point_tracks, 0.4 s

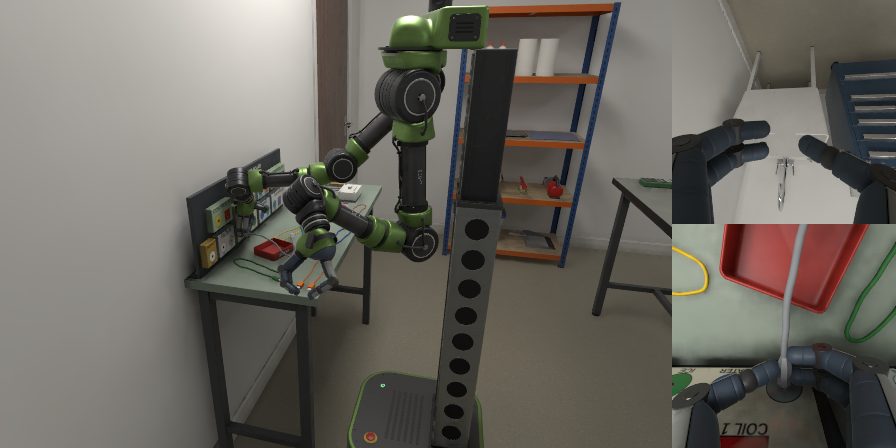R -323 41 1582, -6 92 39, -16 38 -91, 5, tips 0 -12 127, 12 11 130, -12 11 130. L -74 156 933, -28 94 -20, 89 18 -41, 26, tips 0 22 130, 12 -21 131, -12 -21 131. Base. Camera 1544, 0 -93 -37
0: (245.4, 203.3, 1.535)
1: (247.4, 232.8, 1.594)
2: (245.0, 235.6, 1.571)
3: (0.000, -0.012, 0.127)
4: (0.012, 0.011, 0.130)
5: (-0.012, 0.011, 0.130)
10: (316.3, 242.5, 0.957)
11: (309.7, 298.3, 0.924)
12: (291.3, 293.1, 0.943)
13: (0.000, 0.022, 0.130)
14: (0.012, -0.021, 0.131)
15: (-0.012, -0.021, 0.131)
base: (0.000, 0.000, 0.000)

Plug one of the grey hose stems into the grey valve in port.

0: (242.1, 202.0, 1.536)
1: (242.5, 231.4, 1.594)
2: (240.6, 233.7, 1.575)
3: (0.000, 0.008, 0.112)
4: (0.012, -0.006, 0.120)
5: (-0.012, -0.007, 0.119)
10: (316.4, 242.5, 0.957)
11: (309.9, 298.2, 0.924)
12: (291.4, 293.0, 0.943)
